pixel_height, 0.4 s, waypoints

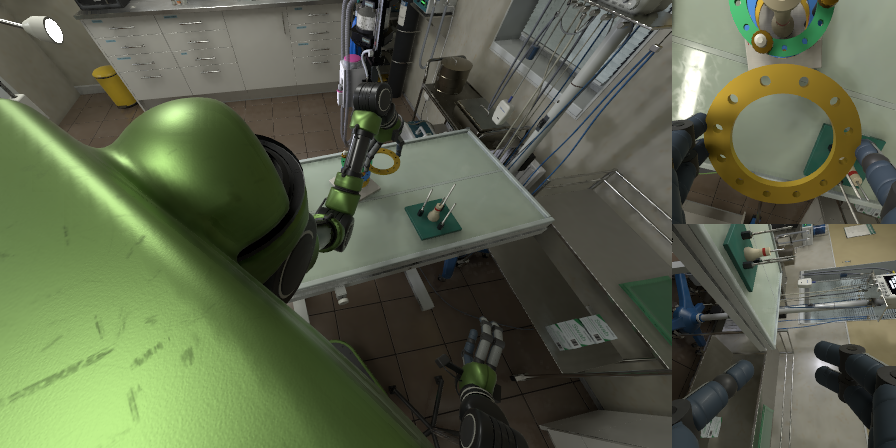R 341 615 104, 46 17 87, 8 -99 15, 49, tips 0 -34 145, 12 33 146, -12 33 146. L 154 557 625, 0 100 0, 89 0 45, 117, tips 0 67 146, 12 -67 147, -12 -67 147. Base. Head 52 57. Camera 812, 0 84 55, 100 0 0

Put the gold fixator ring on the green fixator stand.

R480330197t500500500i500500500m500500500 L429171245500500500485t500476503i500520503m500519503 B500500500
